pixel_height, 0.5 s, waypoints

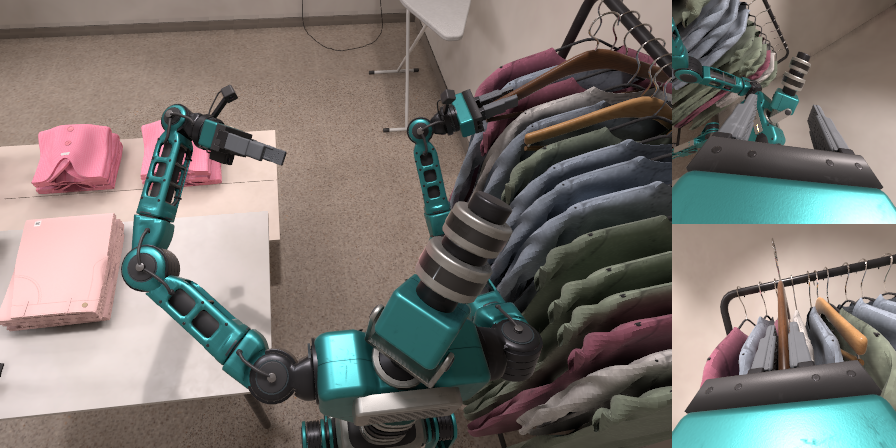R 404 631 792, 91 -39 11, 12 1 -99, 18. L -113 593 570, 89 -7 -46, -35 -75 -56, 72. Camera 1253, 2 82 57, 100 -2 0

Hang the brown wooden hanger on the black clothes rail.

R515092634500499503482 L268153661500499500500
